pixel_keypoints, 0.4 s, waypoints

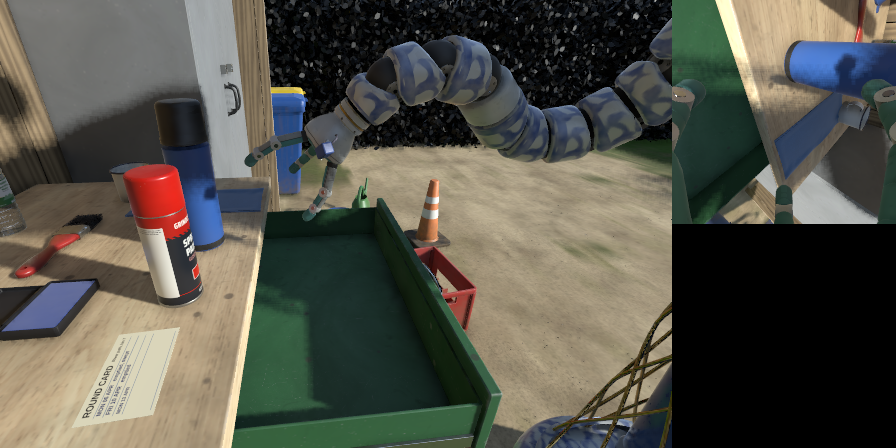R -91 -80 623, -72 59 37, -55 -81 22, 138, tips 0 -77 147, 67 38 147, -67 39 147. Camera 1236, 0 -89 -45

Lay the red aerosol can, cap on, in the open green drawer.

R486393409439509316419416433t500501500i500500500m500501500
